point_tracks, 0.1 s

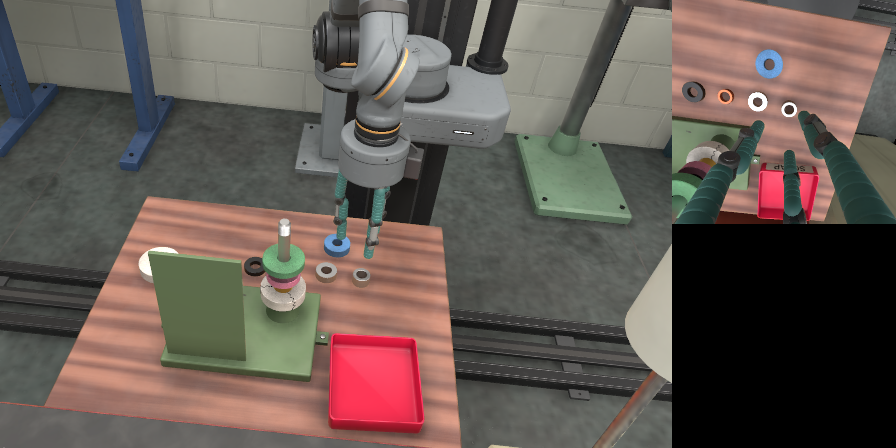R 43 19 962, -7 74 67, 68 -45 58, 53. Base. Camera 1499, 8 -74 -67
0: (369.1, 177.0, 0.881)
1: (346.2, 245.2, 0.940)
2: (375.3, 224.6, 0.983)
base: (0.000, 0.000, 0.000)

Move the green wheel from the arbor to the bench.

0: (365.5, 152.8, 0.840)
1: (336.3, 229.0, 0.893)
2: (376.9, 201.4, 0.949)
